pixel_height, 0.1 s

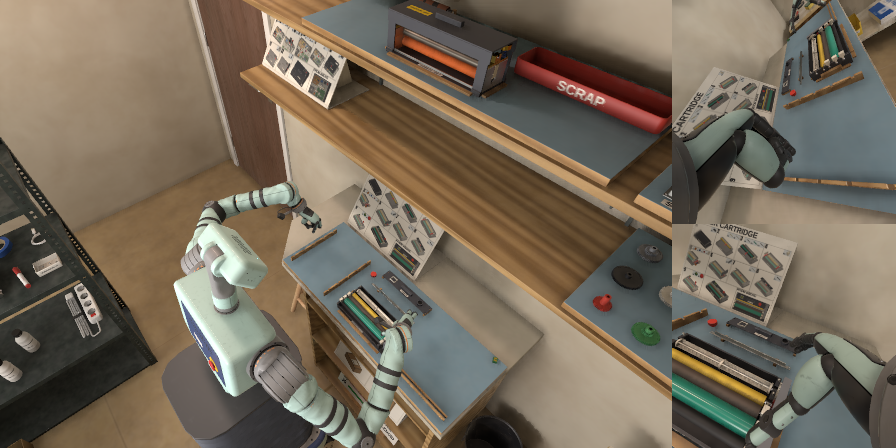R 167 1303 716, -31 87 39, 79 0 62, 81, tips 12 -24 95, 18 102 96, 4 102 97. L -127 1266 1109, 0 100 0, -96 0 28, 0, tips 18 -37 68, 14 -40 105, 5 -36 63. Base. Camera 1418, -2 74 67, 100 3 0

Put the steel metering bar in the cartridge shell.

R395309136487500489500t500501500i501500500m500500499 L312230151t501500501i500500500m500500500 B500500500
